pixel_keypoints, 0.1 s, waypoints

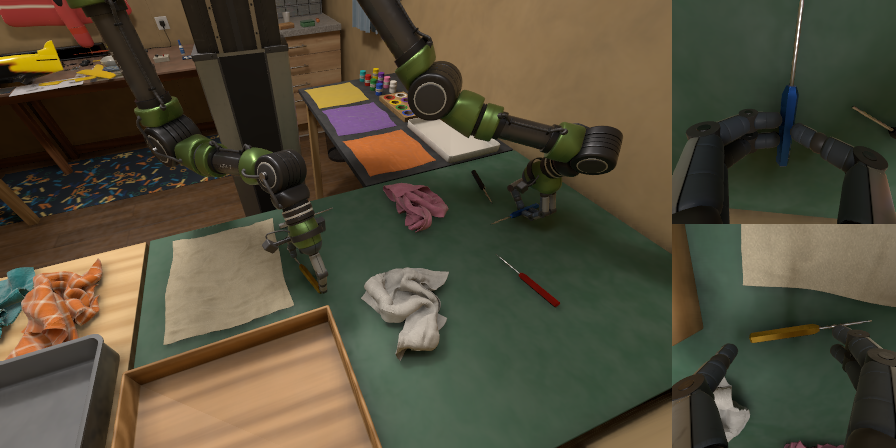R -60 99 691, 3 71 71, -53 -59 61, 104, tips 0 -62 145, 12 60 147, -12 60 147. L 504 -32 816, 4 72 70, -41 -63 66, 8, tips 0 15 130, 12 -11 130, -12 -11 130. Base. Camera 600, -4 -71 -70

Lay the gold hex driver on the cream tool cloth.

R468510496489593495459538497t500500500i500500500m500500500 L705426501682478497689485504t500497499i500503498m500504497 B500500500
